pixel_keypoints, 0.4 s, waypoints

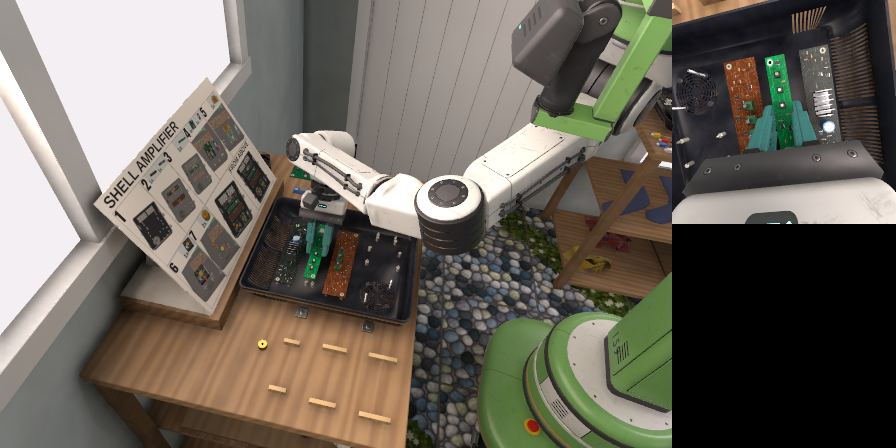R -41 54 952, -15 93 34, -98 -19 9, 25. Base. Camera 778, 7 -69 -72

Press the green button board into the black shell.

R488463506489540506473535505 B500500500
